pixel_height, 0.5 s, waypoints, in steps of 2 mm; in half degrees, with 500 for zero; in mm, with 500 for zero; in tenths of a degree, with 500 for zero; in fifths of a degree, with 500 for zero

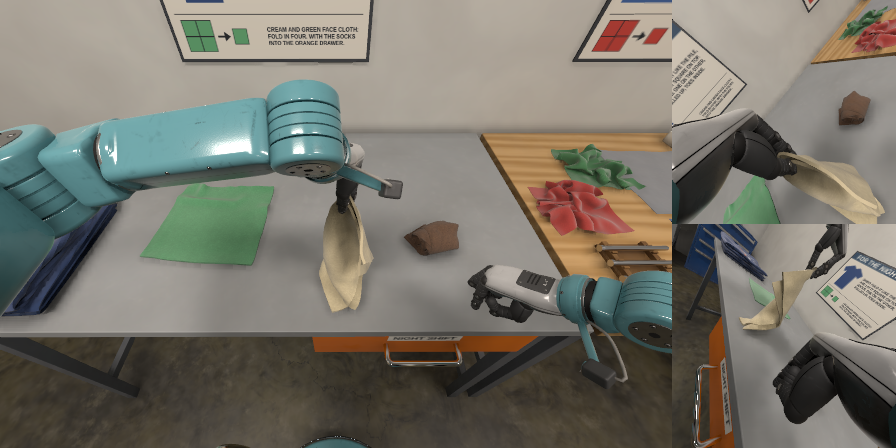R 252 476 229, -15 98 14, -70 -21 69, 0, tips 21 44 80, 17 47 124, 6 44 74. L 17 329 340, 2 100 5, -25 5 -97, 0, tips 12 -36 126, 21 -49 125, 4 -52 126. Base. Head 0 49. Camera 1399, 0 75 66, 100 0 0

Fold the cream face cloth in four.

R477303461t500501500i500501500m500500500 L337198517492497503500t509455476i496526485m501516491 B500500500
